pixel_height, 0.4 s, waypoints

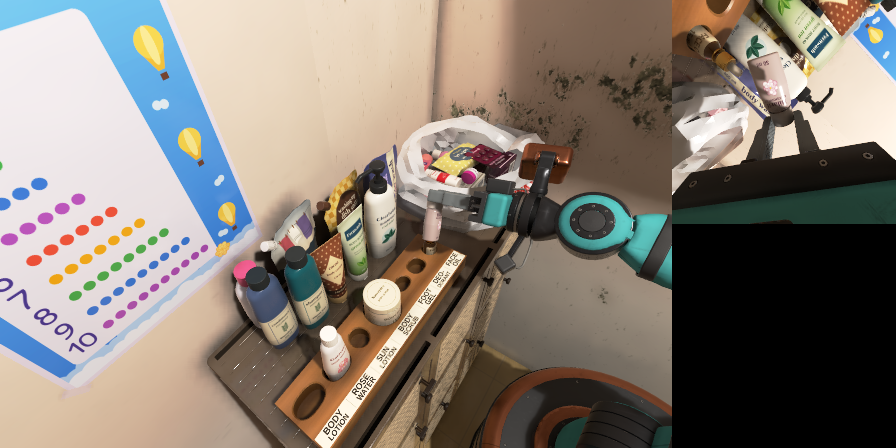R 127 430 473, -80 15 59, -55 -59 -59, 27. Camera 601, -9 71 70, 99 13 0

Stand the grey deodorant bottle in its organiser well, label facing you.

R432201174529499490491
